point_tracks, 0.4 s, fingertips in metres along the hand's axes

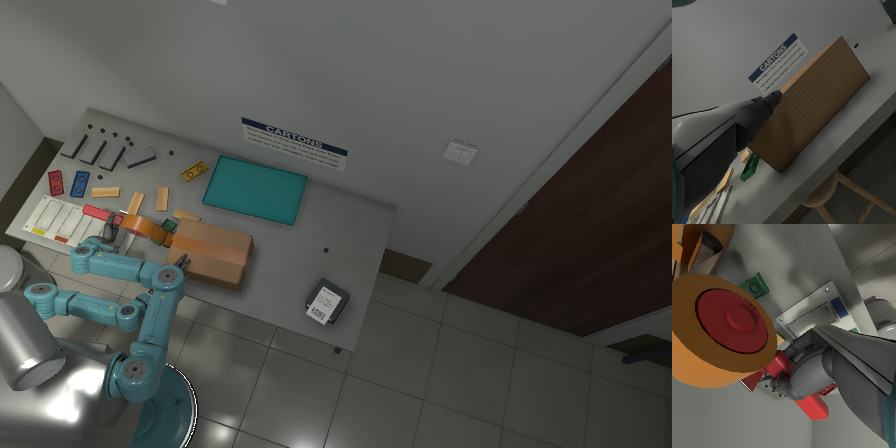R -758 -22 1693, 13 -90 42, -23 39 89, 16, tips 13 33 124, 21 64 126, 4 63 126. L -558 210 1735, 15 1 99, -46 89 6, 30, tips 56 -104 74, 26 -143 97, 4 -154 102. Base. Camera 1758, 8 -40 -91
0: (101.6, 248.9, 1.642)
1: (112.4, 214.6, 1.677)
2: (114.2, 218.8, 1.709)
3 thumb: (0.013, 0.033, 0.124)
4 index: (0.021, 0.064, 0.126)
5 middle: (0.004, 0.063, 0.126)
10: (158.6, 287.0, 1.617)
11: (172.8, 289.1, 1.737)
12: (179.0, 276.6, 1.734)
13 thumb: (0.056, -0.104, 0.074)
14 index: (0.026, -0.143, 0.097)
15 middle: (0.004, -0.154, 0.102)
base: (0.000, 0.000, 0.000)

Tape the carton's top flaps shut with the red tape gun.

0: (104.2, 249.7, 1.648)
1: (115.1, 216.7, 1.693)
2: (117.0, 219.4, 1.712)
3 thumb: (0.008, 0.056, 0.114)
4 index: (0.020, 0.041, 0.116)
5 middle: (0.005, 0.052, 0.121)
10: (160.0, 286.8, 1.629)
11: (173.5, 289.0, 1.747)
12: (178.2, 280.3, 1.747)
14 index: (0.027, -0.131, 0.109)
15 middle: (0.004, -0.137, 0.118)
